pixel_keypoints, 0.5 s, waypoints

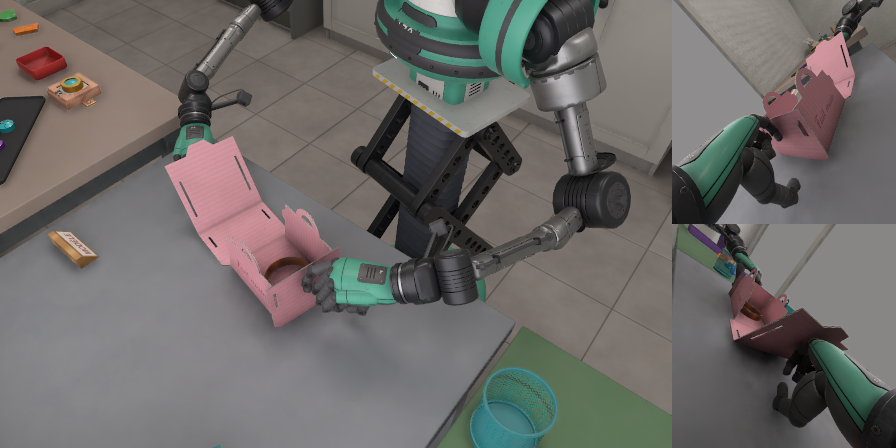R -249 -62 1075, 8 95 31, 13 30 -94, 4, tips 18 33 106, 18 61 107, 6 43 75, -10 40 66, -22 39 60. L -11 120 873, -46 54 71, 87 44 23, 42, tips 15 -8 118, 15 -86 118, 6 -44 74, -10 -40 66, -22 -39 60. Base. Camera 762, 0 -68 -73

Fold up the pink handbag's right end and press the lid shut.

R381371455391464452390468445t500500500i500500500m500500500r500500500l500500500 L529556500510622501474597500t500500500i501499500m500500501r500500500l501500500 B500500500
